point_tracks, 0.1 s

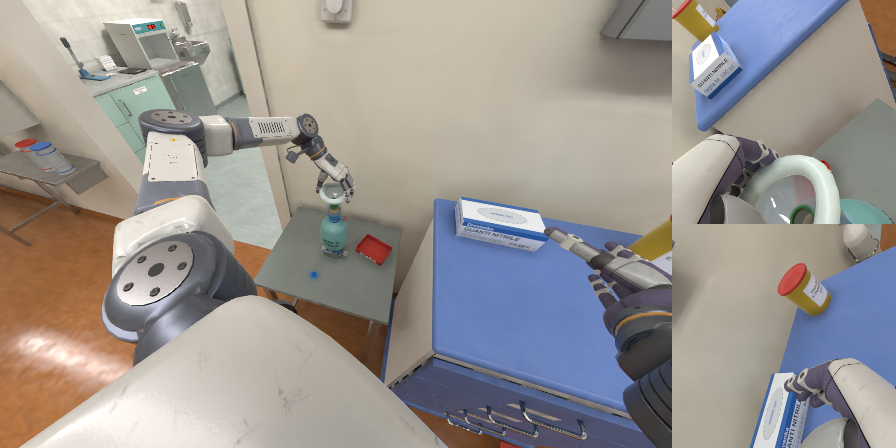R 357 28 322, -6 -60 80, 94 23 24, 96, tips 15 -12 123, 21 106 124, 4 106 125, -13 107 122, -28 104 102. L -7 -99 751, -1 67 74, -93 -28 25, 92, tips 15 11 123, 21 -99 125, 4 -94 125, -13 -93 122, -28 -93 107. Base. Head 46 48. Camera 1531, 0 -67 -74
0: (695.9, 321.7, 0.226)
1: (555.0, 233.5, 0.308)
2: (610.2, 250.3, 0.336)
3: (0.015, -0.012, 0.123)
4: (0.021, 0.106, 0.124)
5: (0.004, 0.106, 0.125)
6: (-0.013, 0.107, 0.122)
7: (-0.028, 0.104, 0.102)
10: (333.1, 162.4, 0.662)
11: (317.8, 189.5, 0.765)
12: (348.7, 197.9, 0.737)
13: (0.015, 0.011, 0.123)
14: (0.021, -0.099, 0.125)
15: (0.004, -0.094, 0.125)
16: (-0.013, -0.093, 0.122)
17: (-0.028, -0.093, 0.107)
base: (0.000, 0.000, 0.000)
head: (0.810, 0.832)

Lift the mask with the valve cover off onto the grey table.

0: (695.7, 321.4, 0.226)
1: (555.0, 233.3, 0.308)
2: (610.2, 250.3, 0.336)
10: (332.9, 162.5, 0.662)
11: (318.5, 194.0, 0.750)
12: (347.5, 193.4, 0.752)
13: (0.016, -0.016, 0.127)
14: (0.021, -0.084, 0.127)
15: (0.004, -0.089, 0.126)
16: (-0.013, -0.089, 0.122)
17: (-0.028, -0.094, 0.107)
head: (0.807, 0.830)
